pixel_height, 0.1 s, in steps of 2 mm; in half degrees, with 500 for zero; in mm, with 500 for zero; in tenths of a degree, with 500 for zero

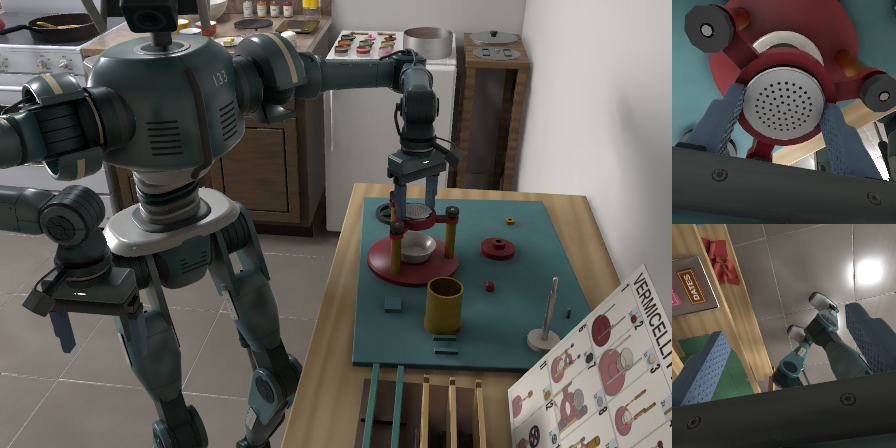R -333 594 690, -1 100 -1, -99 -1 13, 96. L 152 617 1123, 1 100 -2, -84 0 -55, 64. Base. Camera 1608, -1 50 86, 100 1 0

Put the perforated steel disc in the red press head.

R103345507 L415207495500500500515 B500500500
